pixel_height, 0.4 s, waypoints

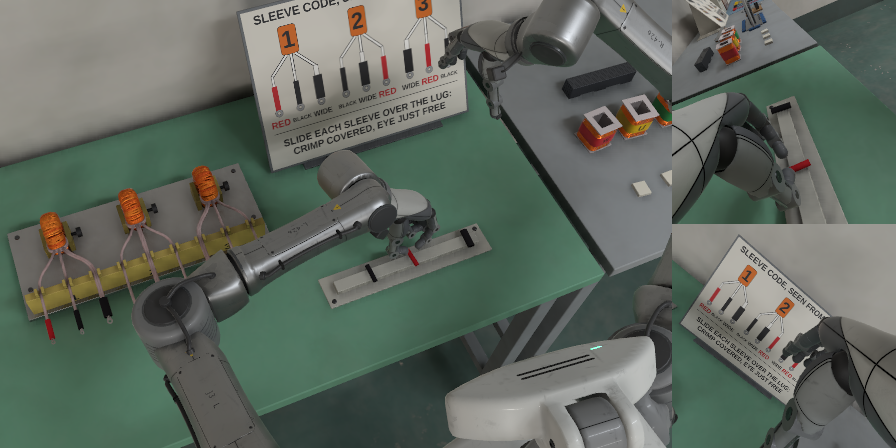R 263 905 823, 0 100 0, -49 0 87, 104, tips 9 -10 133, 25 112 135, 7 113 135, -11 113 131. L 202 1178 683, 12 97 -23, -87 -1 -49, 5, tips 17 -35 122, 19 -66 124, 7 -47 80, -11 -43 72. Base. Camera 1211, 5 85 53, 100 -6 0

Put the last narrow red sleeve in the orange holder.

R469085306 L411255019500500500495t501495500i500505500m500500500r500500500 B500500500
